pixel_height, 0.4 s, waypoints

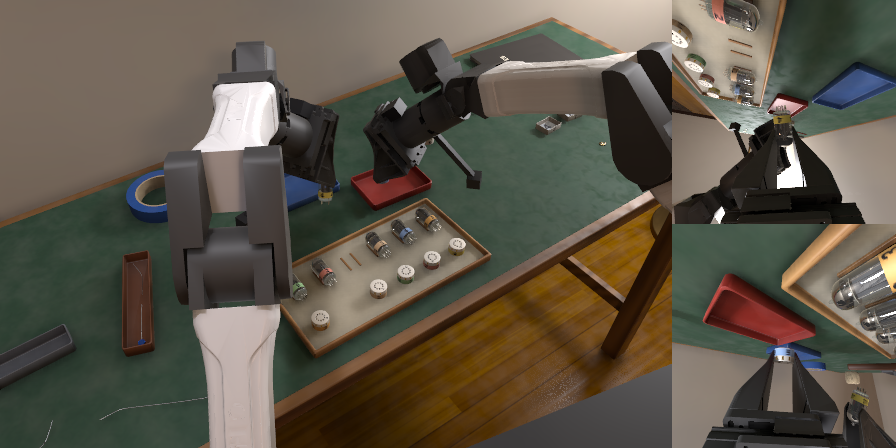R 60 635 763, -67 69 27, -38 -1 -93, 24. L -34 571 673, 54 68 49, -78 18 60, 21. Camera 686, -2 70 71, 100 3 0

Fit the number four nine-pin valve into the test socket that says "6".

R383170046500500500498 L336170102526521503490
